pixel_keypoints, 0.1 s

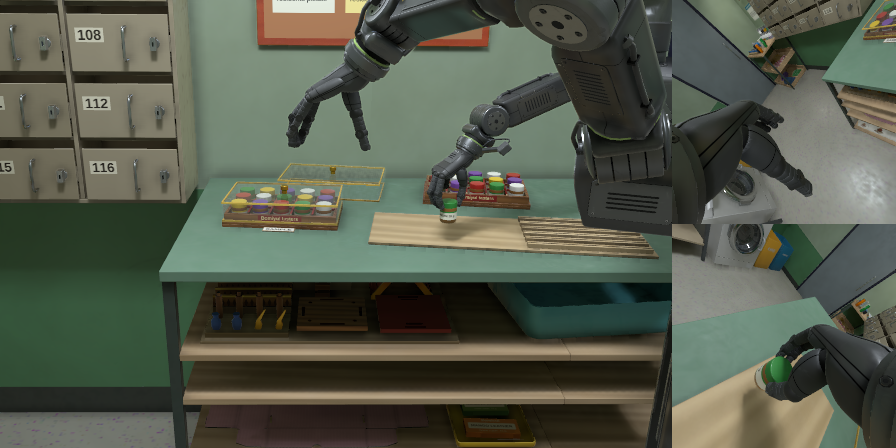R 246 -46 1560, -1 94 33, -93 11 -35, 32, tips 13 15 104, 20 59 106, 5 59 106, -8 34 52, -17 33 47. L -6 -118 1012, -1 94 34, 94 12 -31, 81, tips 13 10 103, 18 -89 104, 3 -90 105, -11 -90 102, -24 -88 86. Base. Camera 581, 1 -94 -34

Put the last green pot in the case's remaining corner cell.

R613370524617447520602449527t500514498i499494499m500492498r500500498l500500498 L495247500
